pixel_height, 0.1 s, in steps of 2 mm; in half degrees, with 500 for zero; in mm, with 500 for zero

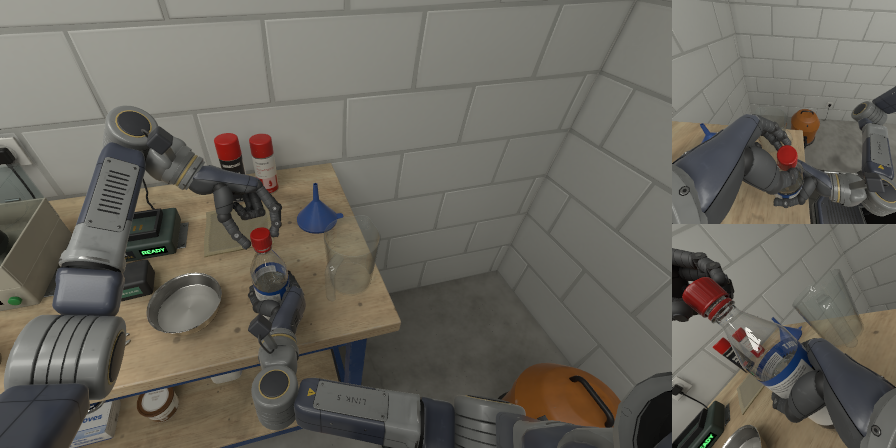R -146 543 412, -68 21 71, 72 -1 69, 28, tips 15 26 121, 21 71 123, 4 66 124, -13 71 121, -27 97 106. L -130 390 396, 35 79 -51, -82 0 -57, 34, tips 15 -23 124, 24 -72 126, 6 -72 125, -10 -40 66, -22 -40 60. Camera 1534, 0 68 74, 100 0 0

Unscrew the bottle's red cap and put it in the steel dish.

R263282496500500501485t502538486i500485498m500497499r500498499l500498500 L257234572500500500499t500496500i500499500m500499500r500500500l500500500
